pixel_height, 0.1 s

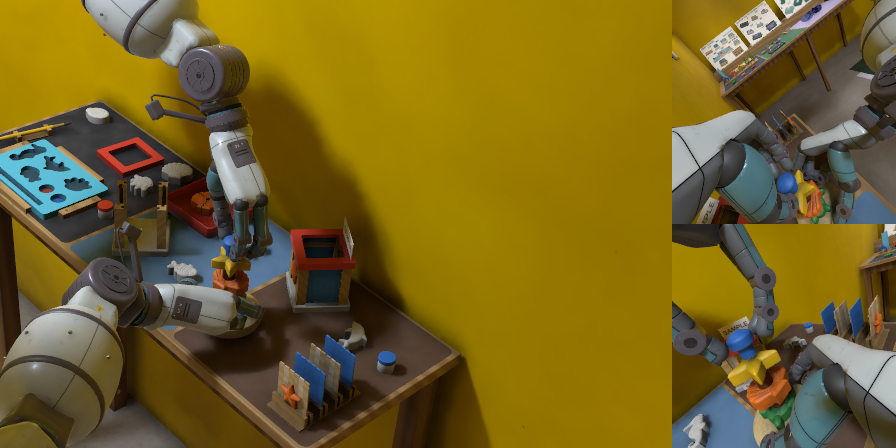R -59 1135 1357, 27 60 76, 94 0 -33, 48, tips 25 11 154, 23 106 155, 8 54 85. L -54 1013 1364, -1 100 1, -57 -1 82, 31, tips 21 -32 153, 33 -84 154, 9 -84 154. Base. Camera 1166, 6 58 81, 100 -10 0

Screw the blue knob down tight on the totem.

R226307024499500501485t495506500i499494500m500500500 L233239154500476499501t500500500i500500500m500500500 B500500500
